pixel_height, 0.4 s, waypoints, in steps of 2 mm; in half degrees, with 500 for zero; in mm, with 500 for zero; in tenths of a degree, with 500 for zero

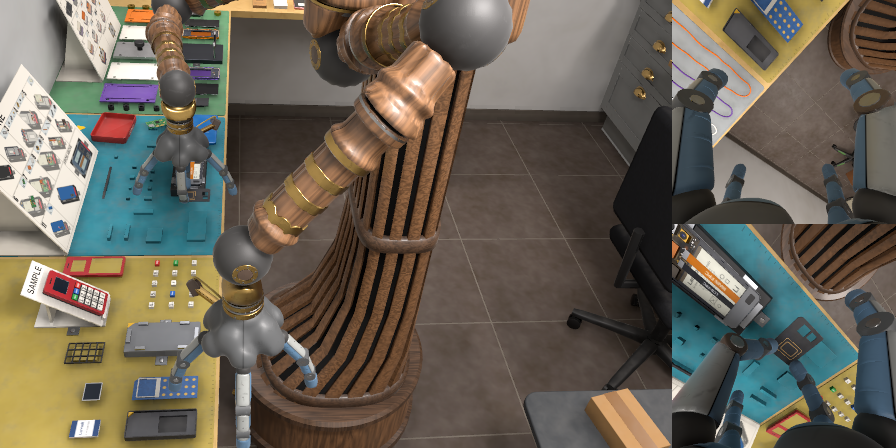R -283 1039 1327, 1 100 1, 10 1 -100, 32, tips 0 -26 179, 115 0 177, 0 26 179, -116 0 177. L -72 918 676, 0 100 0, -9 0 100, 195, tips 0 110 179, 110 0 179, 0 -110 179, -110 0 179. Base. Camera 1937, 6 64 76, 100 -9 0

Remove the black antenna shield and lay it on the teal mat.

R186208430499500500485t500511494i500500500m500484492r500500500 L243380510500500500500 B500500500
